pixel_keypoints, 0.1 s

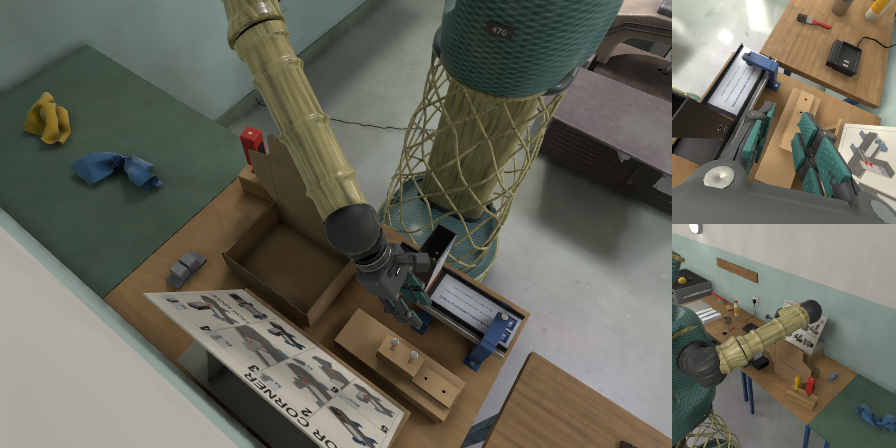R 140 155 796, 50 65 57, -47 76 -45, 34. Base. Camera 988, 0 -54 -84

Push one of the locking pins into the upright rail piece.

R531595532571631516561668515 B500500500
